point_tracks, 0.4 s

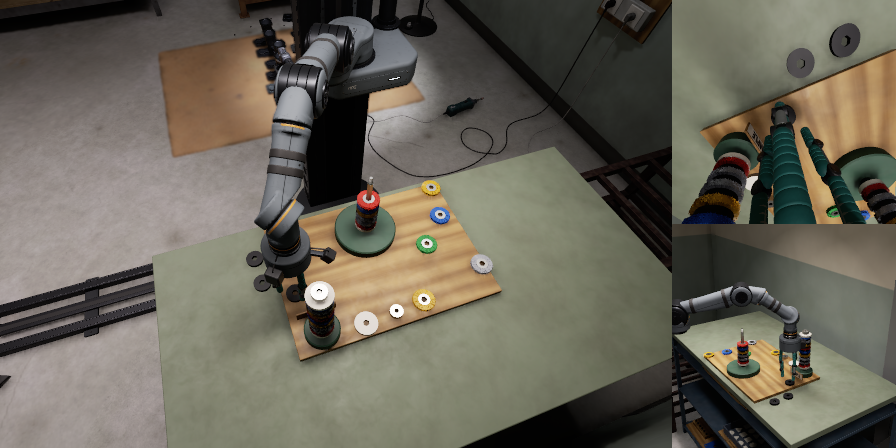R -102 151 922, 0 57 82, -63 -64 44, 55. Base. Camera 914, 0 -56 -83
0: (288.1, 261.0, 0.823)
1: (302.1, 295.9, 0.906)
2: (284.3, 274.1, 0.939)
base: (0.000, 0.000, 0.000)

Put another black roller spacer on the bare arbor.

0: (289.5, 268.0, 0.850)
1: (301.0, 298.8, 0.937)
2: (287.5, 282.0, 0.962)
